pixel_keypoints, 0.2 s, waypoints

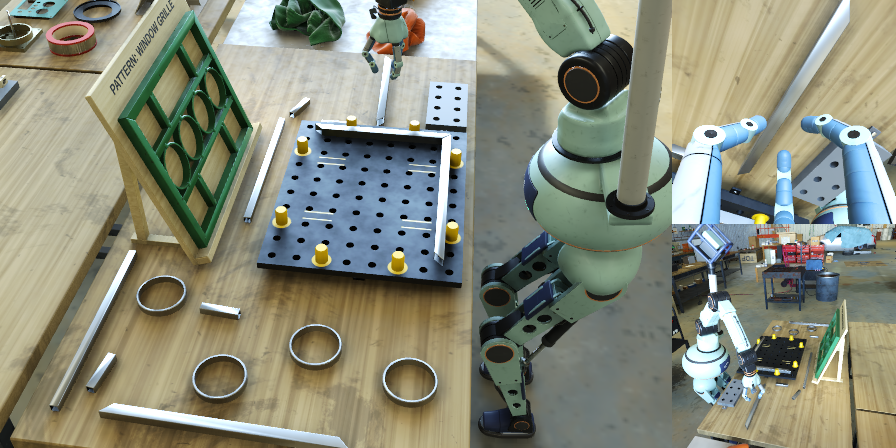R 134 -403 1992, 1 75 66, 99 6 -9, 46, tips 0 -31 147, 26 15 146, -27 16 146. Base. Camera 1098, -1 -75 -67

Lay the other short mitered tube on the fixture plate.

R552215507538276507563278507t500500500i500501500m500500500 B500500500
